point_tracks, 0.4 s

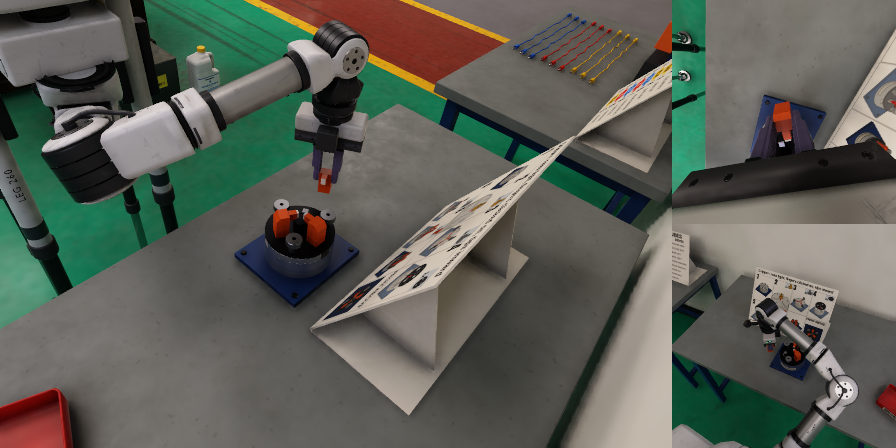R -18 -90 789, -11 70 70, 98 21 -6, 21. Base. Camera 1467, 12 -70 -71
0: (331.9, 113.2, 0.704)
1: (314.0, 170.1, 0.790)
2: (336.3, 174.7, 0.787)
base: (0.000, 0.000, 0.000)

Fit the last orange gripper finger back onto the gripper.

0: (312.9, 123.6, 0.650)
1: (298.8, 184.1, 0.735)
2: (316.3, 187.8, 0.733)
